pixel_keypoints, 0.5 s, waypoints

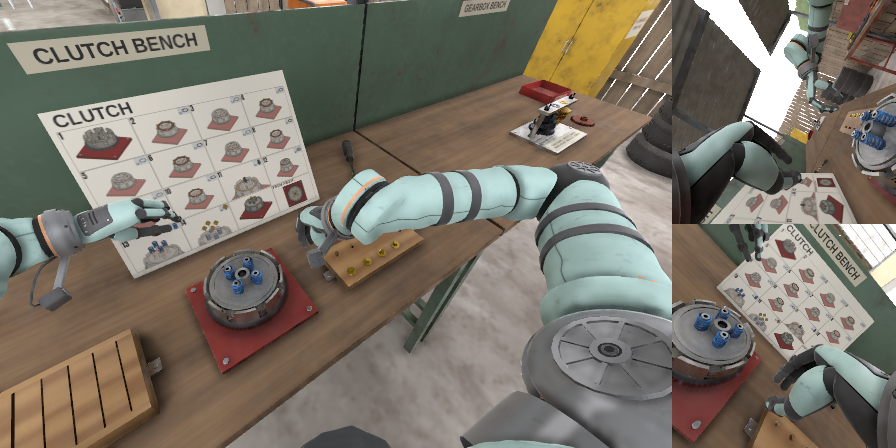R -43 41 528, -10 67 73, -58 -63 51, 18, tips 13 24 105, 20 55 105, 5 55 105. L -276 -1 480, 38 9 92, -74 62 25, 5, tips 13 -27 105, 13 -52 106, 6 -37 62. Base. Head -29 41. Camera 550, 5 -70 -71

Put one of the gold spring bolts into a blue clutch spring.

R524479622519546615505534592t500500499i500500500m500500499 L249485500329505502339490499t500500500i500500500m500500500 B500500500
